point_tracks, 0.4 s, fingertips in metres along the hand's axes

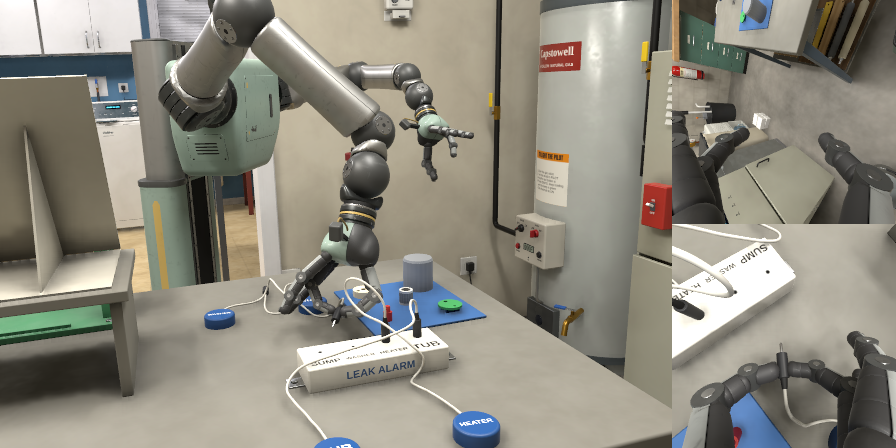R 1 143 920, -21 96 -21, -95 -15 27, 6, tips 0 -14 129, 23 77 145, 0 10 131, -23 87 141. L 274 -155 1519, 19 84 -50, -36 54 76, 80, tips 0 50 145, 23 -103 129, 0 -48 146, -23 -103 129. Base. Camera 391, -4 -97 -23
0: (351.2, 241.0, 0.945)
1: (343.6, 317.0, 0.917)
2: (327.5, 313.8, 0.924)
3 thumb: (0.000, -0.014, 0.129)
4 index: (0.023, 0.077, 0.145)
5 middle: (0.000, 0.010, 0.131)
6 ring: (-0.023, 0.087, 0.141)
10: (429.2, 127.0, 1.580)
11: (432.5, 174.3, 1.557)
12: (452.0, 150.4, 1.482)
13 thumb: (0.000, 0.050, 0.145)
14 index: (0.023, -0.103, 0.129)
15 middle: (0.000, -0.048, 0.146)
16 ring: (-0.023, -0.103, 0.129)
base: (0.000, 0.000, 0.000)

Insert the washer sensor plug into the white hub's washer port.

0: (326.2, 218.8, 0.911)
1: (322.4, 297.6, 0.892)
2: (310.1, 296.1, 0.899)
3 thumb: (0.000, -0.002, 0.121)
5 middle: (0.000, -0.009, 0.117)
6 ring: (-0.023, 0.088, 0.140)
10: (429.3, 127.1, 1.580)
11: (432.5, 174.4, 1.558)
12: (452.1, 150.4, 1.482)
15 middle: (0.000, -0.047, 0.147)
16 ring: (-0.023, -0.102, 0.130)
